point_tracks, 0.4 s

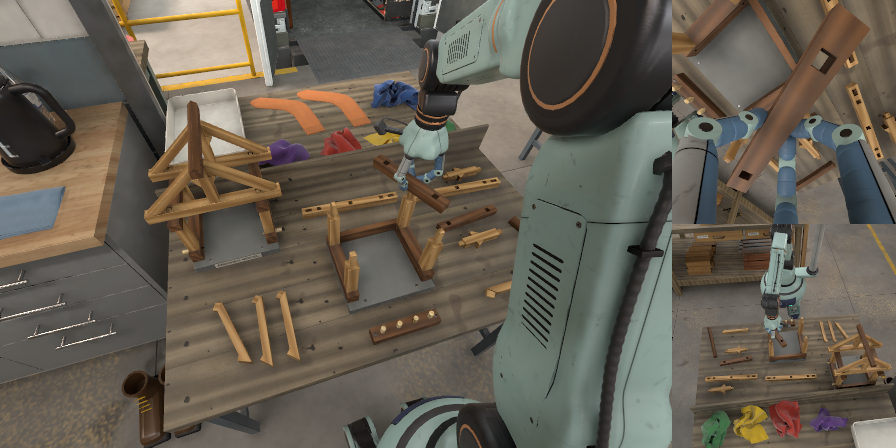R 172 -101 694, -2 61 79, 74 -52 42, 19, tips 0 -27 146, 8 10 142, -9 10 142. Base. Head -17 53. Camera 1526, 0 -61 -80
0: (424.7, 133.7, 0.599)
1: (405.6, 182.4, 0.686)
2: (416.6, 174.5, 0.703)
3: (0.000, -0.027, 0.146)
4: (0.008, 0.010, 0.142)
5: (-0.009, 0.010, 0.142)
base: (0.000, 0.000, 0.000)
head: (-0.300, 0.920)

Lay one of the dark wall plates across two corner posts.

0: (380.7, 152.4, 0.558)
1: (366.6, 199.0, 0.649)
2: (376.5, 195.9, 0.655)
3: (0.000, -0.006, 0.137)
4: (0.010, -0.005, 0.139)
5: (-0.012, -0.004, 0.140)
